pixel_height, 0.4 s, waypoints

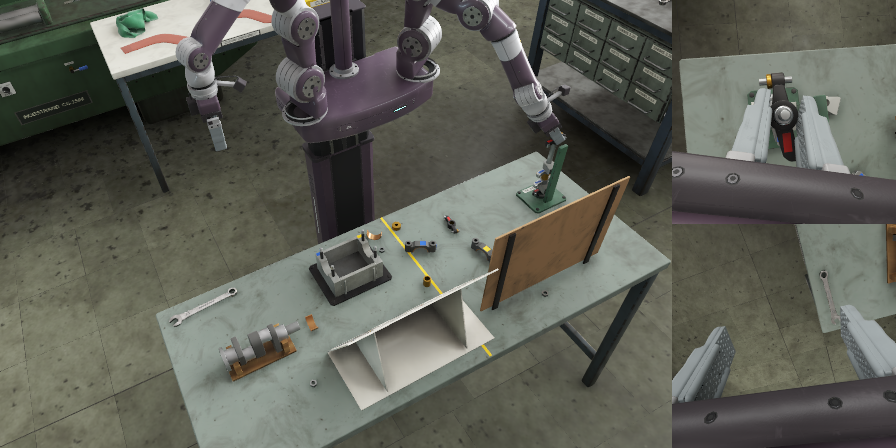R -369 862 1133, 0 100 0, 33 0 -94, 94. L 594 1106 1344, 56 82 13, 21 1 -98, 25. Base. Camera 1364, -5 73 68, 100 7 0

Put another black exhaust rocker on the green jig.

R215133502 L554139243504501478494 B500500500
